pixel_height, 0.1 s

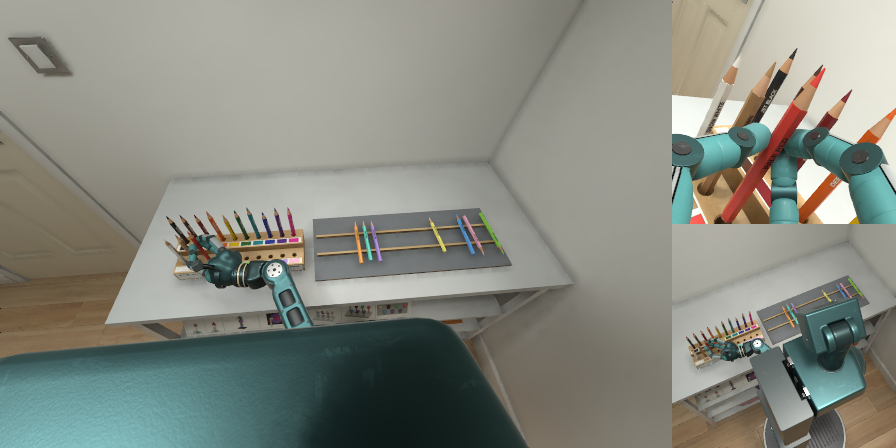R -368 578 386, -76 0 65, 65 0 76, 8, tips 0 -19 152, 7 4 153, -7 4 153. Base. Head 85 52. Camera 717, 0 79 62, 100 0 0

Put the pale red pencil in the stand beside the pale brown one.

R200243133501500500492t500504499i497498499m503498498 B500500500 E500500
